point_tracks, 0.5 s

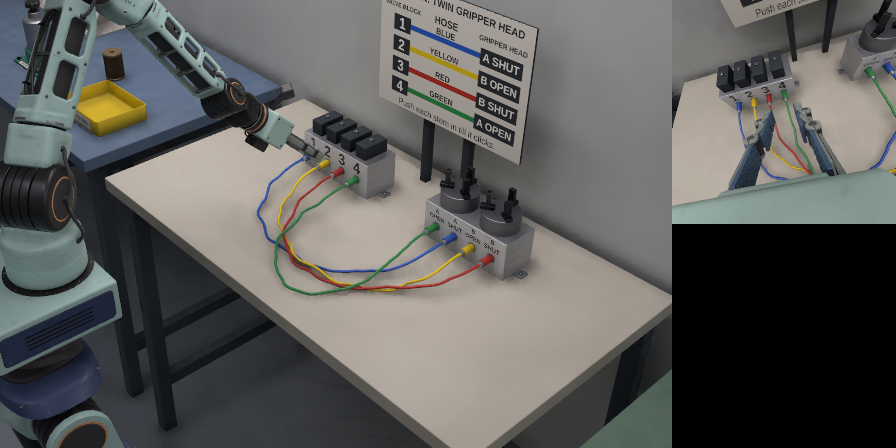R -59 -156 1947, 54 28 79, 67 42 -61, 36. Base. Camera 1156, 0 -82 -57
0: (273.7, 128.9, 1.853)
1: (299.0, 144.6, 1.964)
2: (316.0, 154.3, 1.930)
base: (0.000, 0.000, 0.000)

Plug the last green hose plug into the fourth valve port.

done
